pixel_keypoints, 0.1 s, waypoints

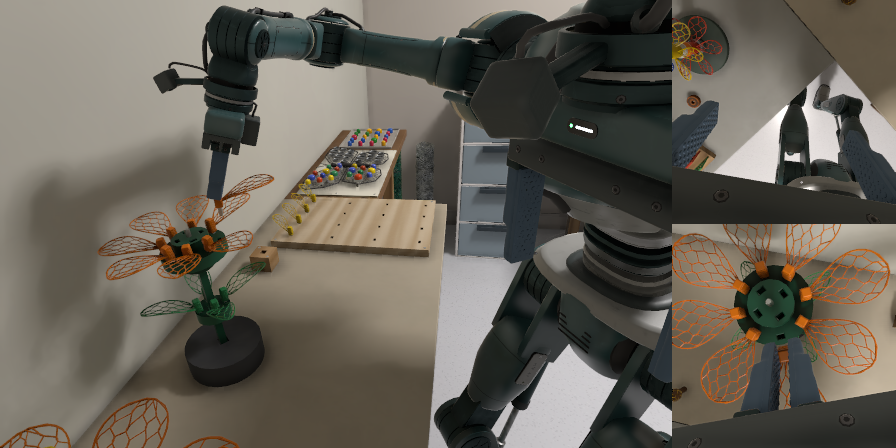R -175 -52 622, -25 88 40, -16 -45 88, 10. L 155 41 269, 8 88 46, -29 -42 86, 110. Base. Camera 518, -9 -88 -46

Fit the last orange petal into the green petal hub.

R391357517378480515378470508 L787303502676524501845701501 B500500500
